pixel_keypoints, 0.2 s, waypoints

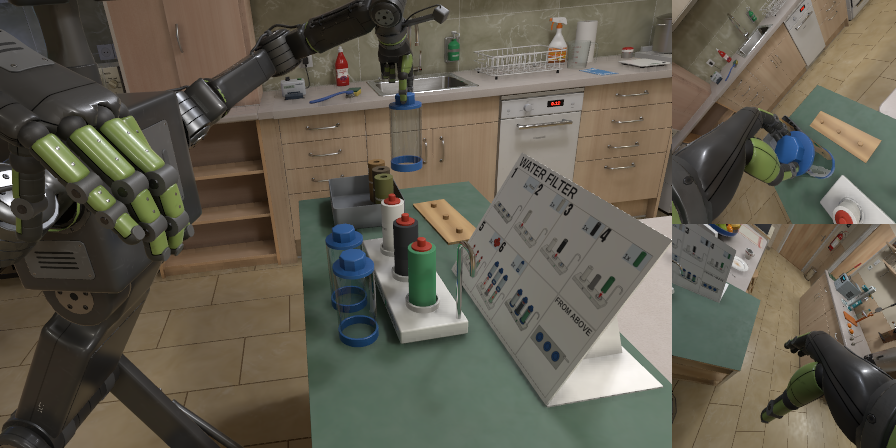R -166 2 343, 8 90 42, 98 1 -21, 96, tips 15 -12 123, 21 106 124, 4 106 125, -13 107 122, -28 104 102. L 158 -298 1129, 10 91 41, -21 42 -88, 38, tips 16 -19 124, 24 -73 125, 6 -72 125, -10 -42 56, -22 -41 51. Base. Camera 595, -9 -90 -42

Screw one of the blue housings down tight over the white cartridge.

R207236500 L561220473564306478562302469t503468491i498515497m500516495r500500500l501501501 B500500500
